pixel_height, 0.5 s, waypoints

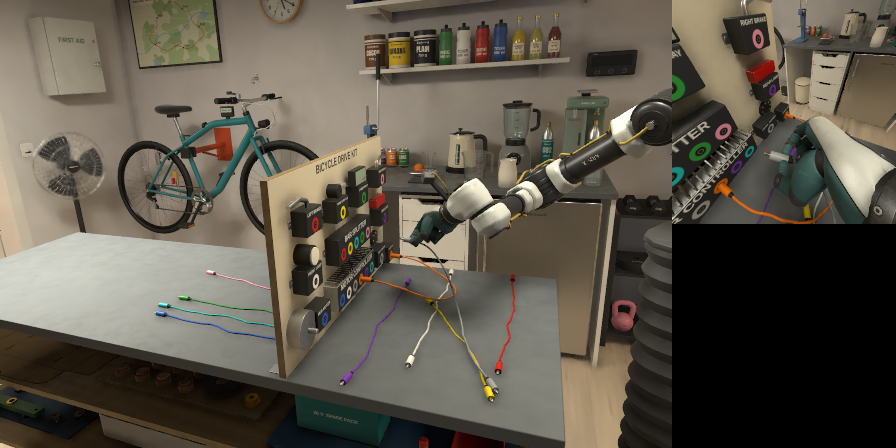R 167 408 1150, -64 76 8, 16 4 99, 1, tips 17 35 106, 19 56 108, 6 45 62, -10 43 56, -22 42 51. Base. Camera 560, -2 29 96, 100 5 0

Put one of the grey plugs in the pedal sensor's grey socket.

R414256082498534479499t502511495i502489494m500499501r500500500l500500500 B500500500
